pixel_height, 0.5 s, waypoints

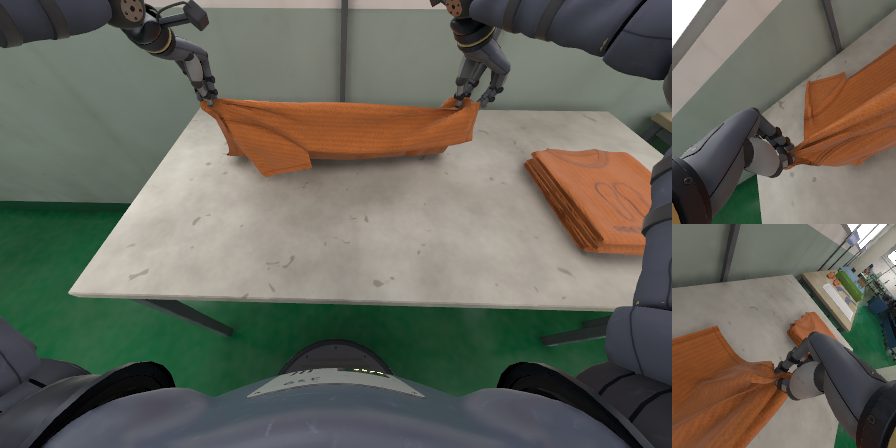R 300 266 540, 0 100 1, 95 -1 32, 17, tips 12 37 124, 21 50 126, 4 86 125, -13 63 122, -27 65 109. L -299 265 555, 0 100 3, -2 3 -100, 0, tips 16 -34 125, 22 -49 125, 5 -49 126, -12 -46 121, -27 -87 110. Base. Head 0 55. Camera 492, 0 82 57, 100 0 0

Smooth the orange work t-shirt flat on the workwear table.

R461122192500500500485t504517494i499487495m500500500l500500500 L211119192502500500500t504463482i496522489m500511493r500499500l499499500 B500500500 E499500
